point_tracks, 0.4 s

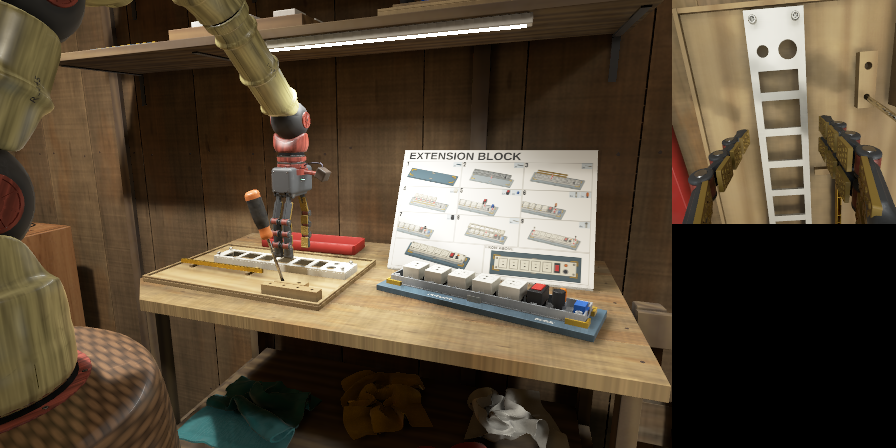R -93 48 1036, 2 98 22, -46 20 -87, 80. Base. Camera 1130, -2 -98 -21
0: (292.0, 191.9, 1.010)
1: (305.4, 238.9, 1.079)
2: (281.8, 249.5, 0.992)
base: (0.000, 0.000, 0.000)

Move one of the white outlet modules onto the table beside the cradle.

0: (336.4, 190.2, 0.962)
1: (346.9, 240.7, 1.021)
2: (327.7, 249.4, 0.955)
